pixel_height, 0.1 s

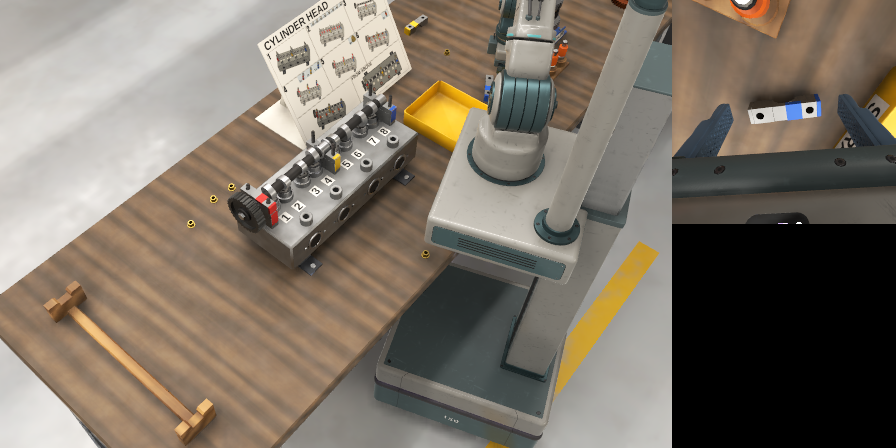R 429 1254 1443, -1 100 -1, -22 -1 -98, 102. Base. Camera 1312, 0 80 61, 100 0 0

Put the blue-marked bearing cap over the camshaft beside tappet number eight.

R497075057500499499500
